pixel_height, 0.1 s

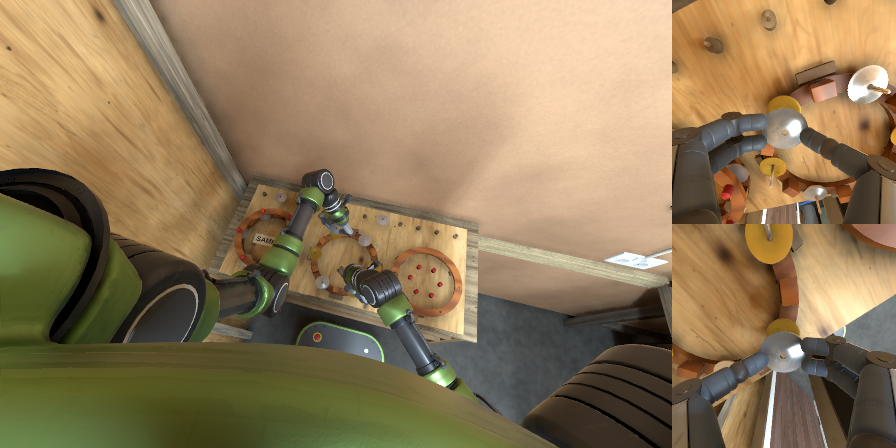R 60 866 195, 0 100 0, 69 0 -72, 31, tips 0 -24 129, 12 24 131, -12 24 130. L 1 868 409, -1 100 0, 78 0 -63, 31, tips 0 24 129, 12 -24 130, -12 -24 130. Base. Camera 941, 0 90 44, 100 0 0

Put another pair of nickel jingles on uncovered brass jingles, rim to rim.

R353287074500500500485t500503499i500497499m500497499 L335228073500500500498t500499500i500501500m500502500 B500500500
